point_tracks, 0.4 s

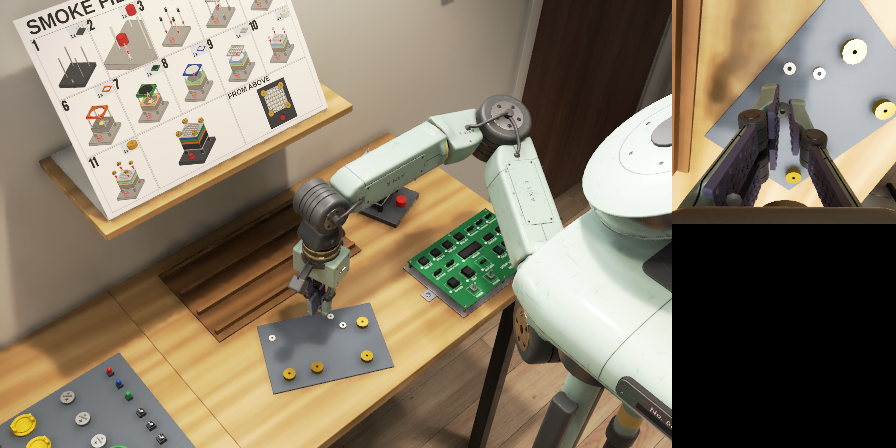R -26 144 1393, -1 70 72, 85 39 -36, 7. Base. Camera 1164, 1 -70 -71
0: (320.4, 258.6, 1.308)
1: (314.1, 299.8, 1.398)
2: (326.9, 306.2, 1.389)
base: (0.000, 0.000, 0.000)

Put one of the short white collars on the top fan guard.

0: (358.5, 222.6, 1.321)
1: (350.4, 266.0, 1.412)
2: (362.3, 271.7, 1.402)
